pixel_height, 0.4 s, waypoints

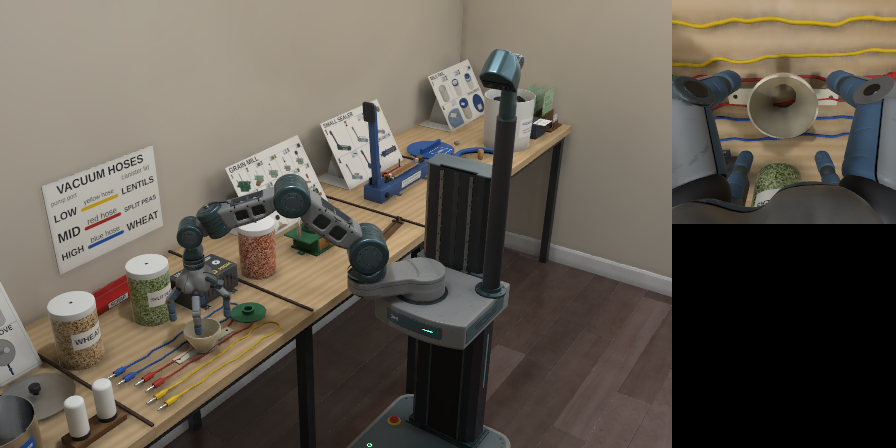R -400 1169 1770, 0 100 0, -99 0 -10, 130, tips 0 -75 157, 75 0 157, 0 75 157, -75 0 157. Base. Camera 1280, -1 45 89, 100 1 0

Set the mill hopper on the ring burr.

R201330054500501500499t500500500i500500500m500500500r500500500 B500500500
